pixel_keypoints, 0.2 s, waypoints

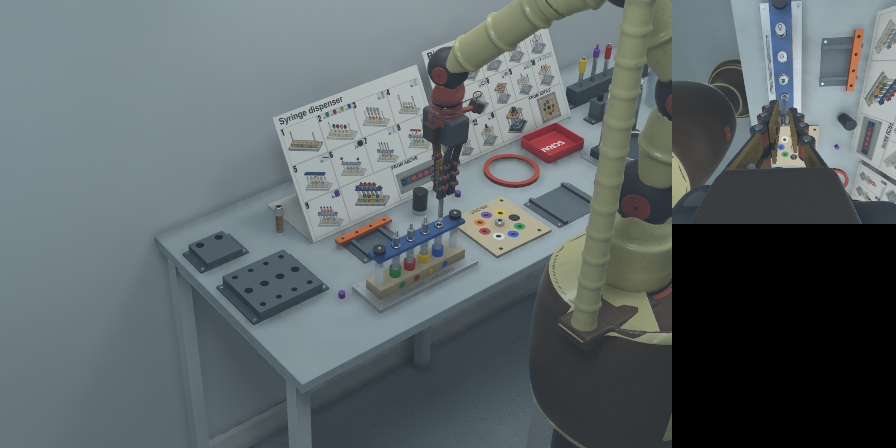R 223 -81 2199, 1 81 59, -59 -47 66, 13. Base. Camera 1460, -1 -81 -59

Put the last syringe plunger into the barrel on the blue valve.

R607372501607447503601441499 B500500500
